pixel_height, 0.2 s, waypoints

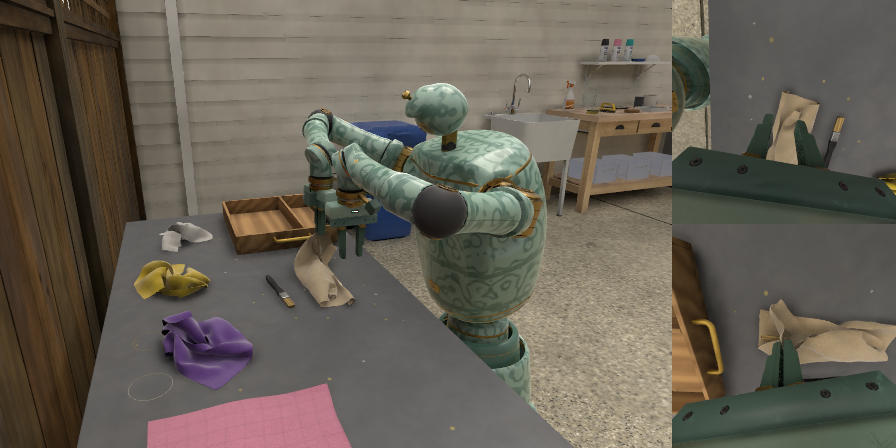R -45 455 1241, -3 100 -2, 58 0 -82, 2. L 33 430 1025, 0 100 0, -95 0 -32, 30. Base. Camera 563, 0 33 94, 100 0 0

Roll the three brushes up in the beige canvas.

R316222129499495504501 L350251132 B500500500
